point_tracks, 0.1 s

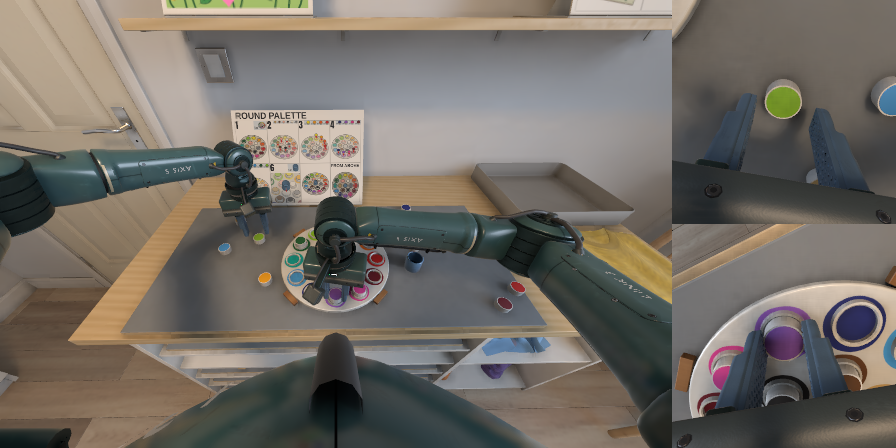R -1 150 482, 0 73 68, -99 -12 12, 28. L -217 16 609, -1 73 68, -98 11 -14, 42. Base. Head 0 43. Camera 1307, 0 -73 -68
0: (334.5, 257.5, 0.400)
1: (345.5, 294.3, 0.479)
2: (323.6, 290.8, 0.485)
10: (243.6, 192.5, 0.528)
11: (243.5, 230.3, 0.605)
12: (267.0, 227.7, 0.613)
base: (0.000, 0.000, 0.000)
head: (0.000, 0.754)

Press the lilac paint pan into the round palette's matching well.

0: (334.6, 261.6, 0.408)
1: (339.0, 296.1, 0.489)
2: (329.9, 294.6, 0.491)
head: (-0.003, 0.752)
